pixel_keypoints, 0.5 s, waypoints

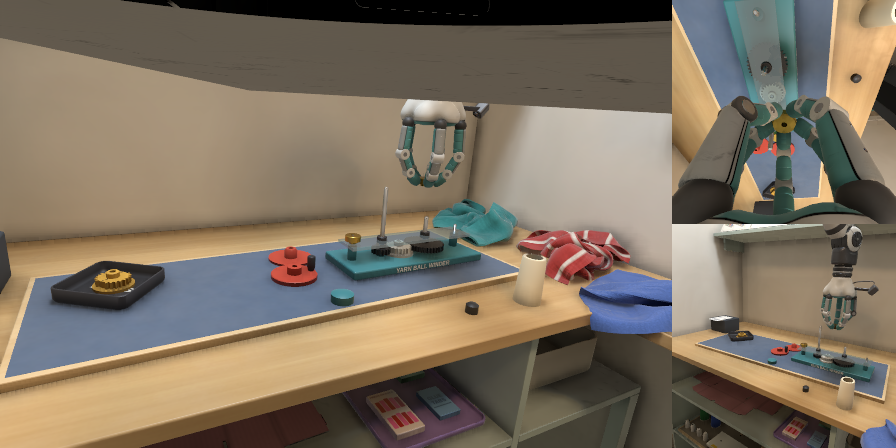R 155 -81 732, -6 96 27, -53 20 -82, 20, tips 0 -17 147, 17 -6 147, 11 15 146, -11 15 146, -17 -5 146. Camera 289, 5 -96 -27

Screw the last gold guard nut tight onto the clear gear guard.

R627365607619459595618463612t500513493i482507489m490485489r514487489l518503490
